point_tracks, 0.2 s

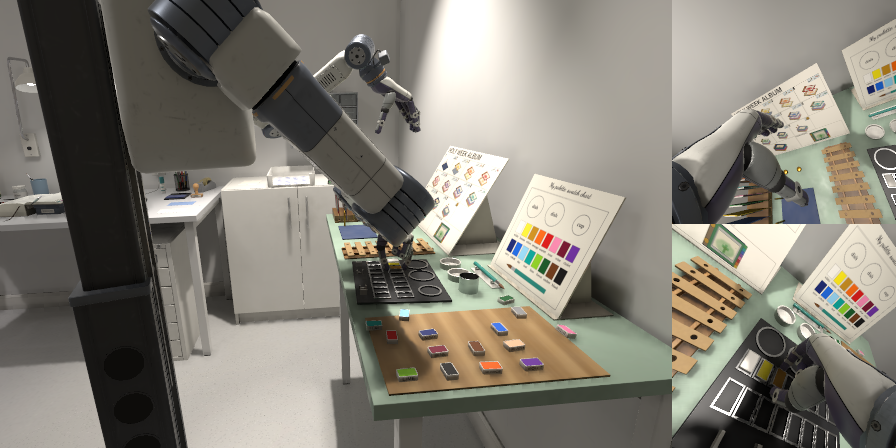R 149 103 977, 3 96 28, 100 -3 -1, 17, tips 15 25 124, 15 68 125, 7 45 63, -10 42 56, -22 42 51. L 170 -262 1076, 3 96 28, -94 12 -32, 96, tips 15 12 123, 21 -106 124, 4 -106 125, -13 -107 122, -28 -104 102. Base. Camera 398, -3 -96 -28
0: (395.5, 217.9, 0.944)
1: (387.4, 264.5, 0.977)
2: (402.2, 264.1, 0.977)
3: (0.015, 0.025, 0.124)
4: (0.015, 0.068, 0.125)
5: (0.007, 0.045, 0.063)
6: (-0.010, 0.042, 0.056)
7: (-0.022, 0.042, 0.051)
10: (397.6, 81.2, 1.043)
11: (377.8, 128.4, 1.057)
12: (415.4, 126.6, 1.094)
13: (0.015, 0.012, 0.123)
14: (0.021, -0.106, 0.124)
15: (0.004, -0.106, 0.125)
16: (-0.013, -0.107, 0.122)
17: (-0.028, -0.104, 0.102)
base: (0.000, 0.000, 0.000)

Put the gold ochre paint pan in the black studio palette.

0: (395.2, 214.9, 0.942)
1: (385.8, 261.7, 0.975)
2: (403.3, 261.2, 0.975)
3: (0.015, 0.020, 0.124)
4: (0.015, 0.074, 0.125)
5: (0.007, 0.045, 0.065)
6: (-0.010, 0.041, 0.058)
7: (-0.022, 0.041, 0.053)
10: (397.6, 81.1, 1.043)
11: (377.8, 128.4, 1.057)
12: (415.4, 126.5, 1.094)
